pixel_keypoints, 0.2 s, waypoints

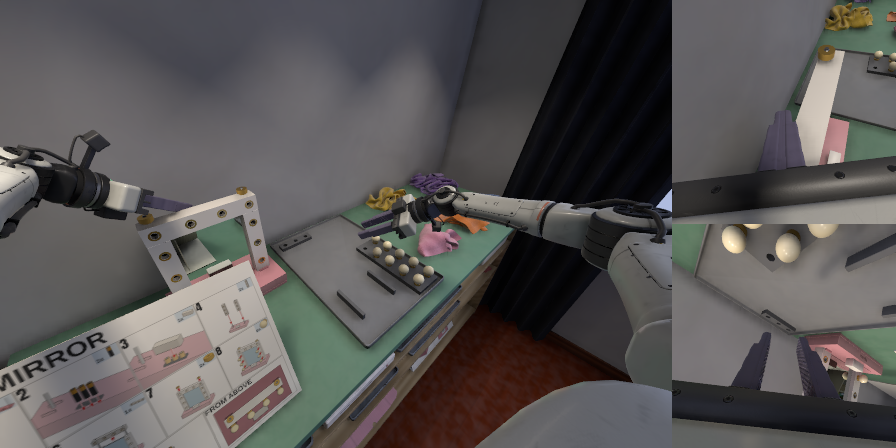R 91 18 739, -74 29 60, -28 69 -67, 38. L -370 -39 569, 31 11 95, 92 21 -32, 0. Base. Head -30 33. Camera 567, 0 -84 -54

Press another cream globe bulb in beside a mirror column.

R571503521540510527536527527 L295466509354482507348480507 B500500500
